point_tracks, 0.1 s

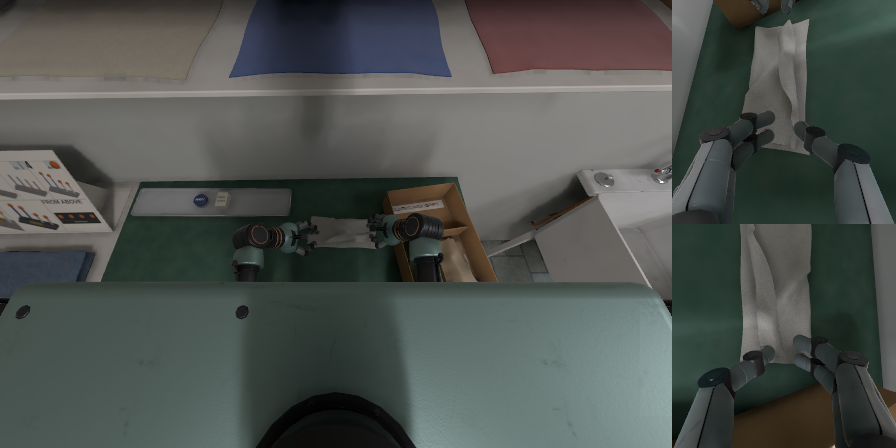R 125 24 766, -38 5 92, 0 -100 6, 20, tips 0 -19 145, 12 18 146, -12 18 147. L -78 46 757, 58 5 81, 0 100 -6, 20, tips 0 19 145, 12 -18 146, -12 -18 146. Base. Head 0 66. Camera 770, 0 -41 -91
0: (393.2, 228.9, 0.655)
1: (371.5, 235.7, 0.765)
2: (371.4, 224.1, 0.767)
3: (0.000, -0.019, 0.145)
4: (0.012, 0.018, 0.146)
5: (-0.012, 0.018, 0.147)
10: (284.9, 236.9, 0.660)
11: (311.9, 242.7, 0.756)
12: (312.0, 230.8, 0.759)
13: (0.000, 0.019, 0.145)
14: (0.012, -0.018, 0.146)
15: (-0.012, -0.018, 0.146)
base: (0.000, 0.000, 0.000)
head: (0.000, 1.149)

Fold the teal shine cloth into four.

0: (393.5, 227.8, 0.653)
1: (371.6, 235.1, 0.763)
2: (371.5, 223.6, 0.765)
10: (284.8, 236.3, 0.658)
11: (311.9, 242.4, 0.754)
12: (311.9, 230.6, 0.757)
13: (0.000, 0.019, 0.146)
14: (0.012, -0.019, 0.146)
